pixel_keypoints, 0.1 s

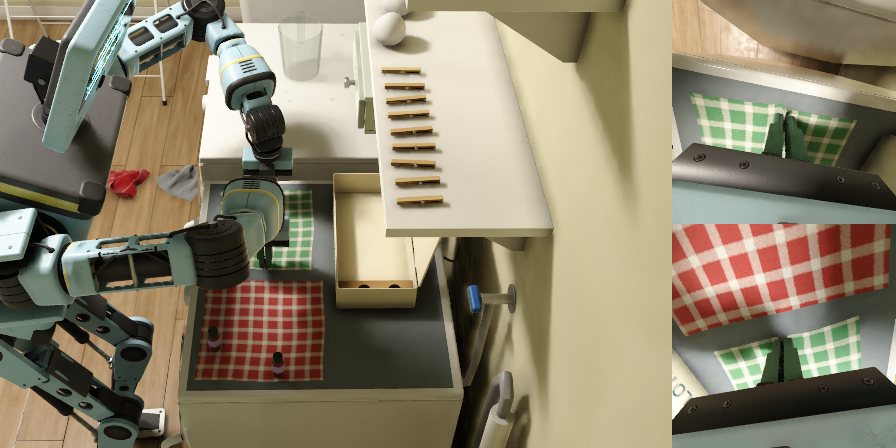R -153 82 1766, -1 69 73, -100 -1 0, 3. L -155 -76 1915, -1 68 73, 100 1 1, 6. Base. Camera 1359, 2 -69 -73

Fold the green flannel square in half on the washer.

R428500501437556501424556501 L433395502439452502431452502 B500500500
